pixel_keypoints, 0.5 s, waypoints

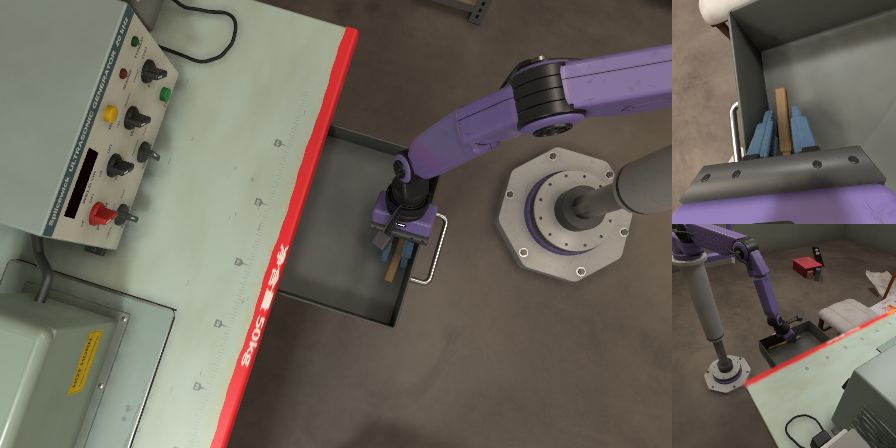R 104 53 1032, -5 64 76, -94 -28 17, 24. Camera 1056, 0 -11 -99

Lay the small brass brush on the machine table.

R573460502574534503550523502
